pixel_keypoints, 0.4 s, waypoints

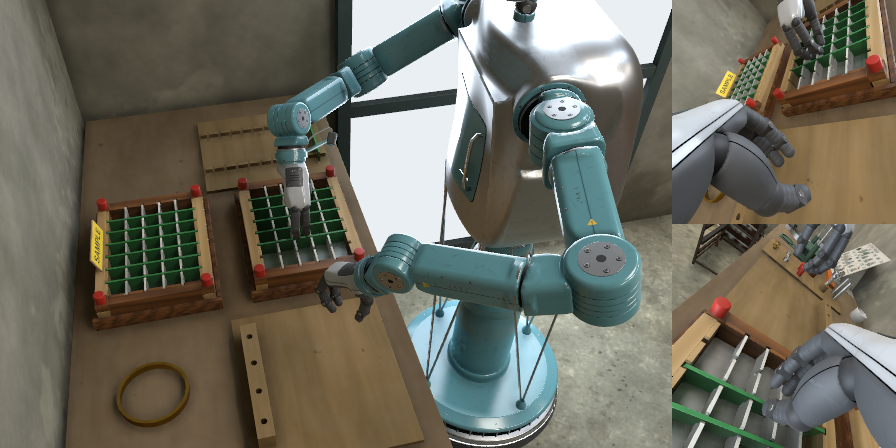R -68 5 1415, 5 74 67, 2 67 -74, 15, tips 15 33 124, 21 61 126, 3 64 126. L 20 148 1191, 1 73 69, 80 41 -44, 33, tips 15 -23 124, 21 -71 125, 4 -71 126. Base. Camera 1065, 0 -73 -69

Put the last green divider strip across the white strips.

R464385530470447526466459530t500500500i500500500m501497499 L511554500524636499497613501t500500500i500500500m500500500 B500500500
